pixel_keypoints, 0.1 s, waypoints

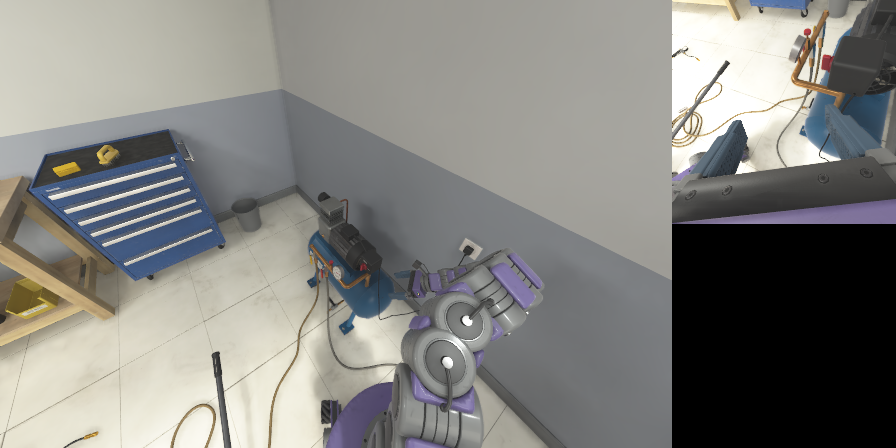R 244 253 923, -72 25 65, 39 -62 68, 94. Base. Camera 1624, 0 -72 -70

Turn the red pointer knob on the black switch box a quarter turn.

R585589508555609508561576507 B500500500
